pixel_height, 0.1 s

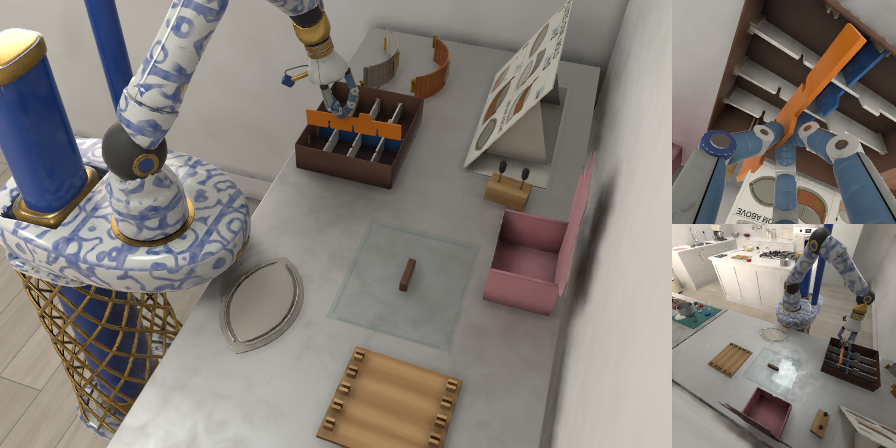R 9 932 1287, 30 95 -11, 33 0 94, 0, tips 0 -9 146, 5 5 146, -5 5 145. Base. Camera 1064, 0 71 71, 100 1 0

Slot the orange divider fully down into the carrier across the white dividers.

R341113131499501500539t500529479i468479466m532480469 B500500500
